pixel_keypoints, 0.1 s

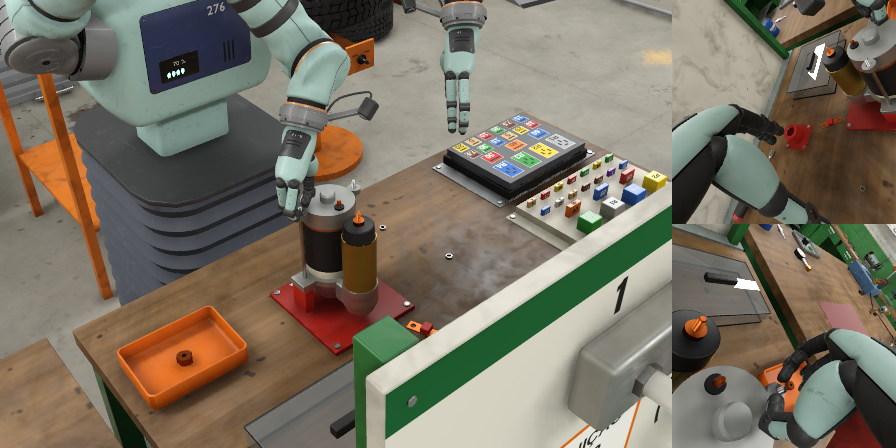R -50 -15 1052, 3 80 60, -42 56 -72, 6, tips 15 25 90, 17 51 92, 6 37 54. L 169 -166 1119, 3 80 60, 3 -60 80, 81, tips 13 10 103, 18 -89 104, 3 -90 105. Base. Camera 795, -3 -80 -60

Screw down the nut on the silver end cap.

R457369500465476499460490501t500501500i498502500m500499506 L620211500t500500500i500500500m500500500 B500500500
